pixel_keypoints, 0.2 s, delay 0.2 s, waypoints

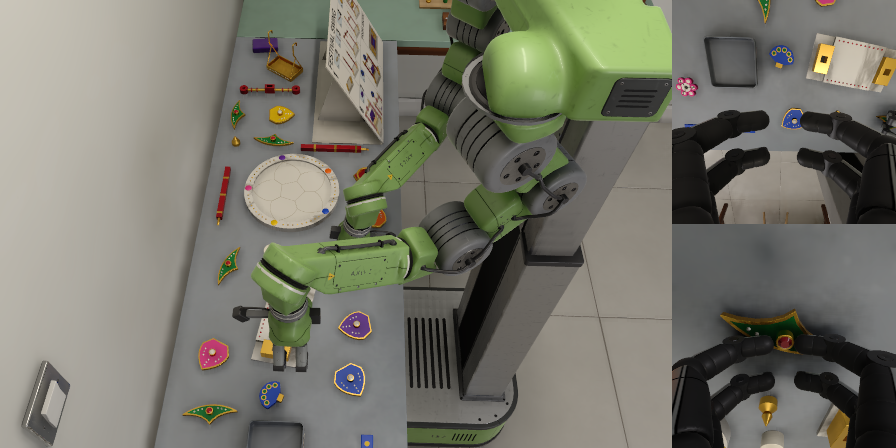R 24 89 1475, -14 56 82, -3 82 -57, 16, tips 18 -16 131, 18 16 131, -18 16 131, -18 -16 131. L -73 214 1105, 0 57 82, 3 -82 57, 24, tips 18 20 131, 18 -20 131, -18 -20 131, -18 20 131. Base. Camera 1269, 0 -58 -82

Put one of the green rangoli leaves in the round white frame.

R517515501509549500509564502t500500499i500497499m500496499r500504499 L453633501458660501457699498t500501500 B500500500
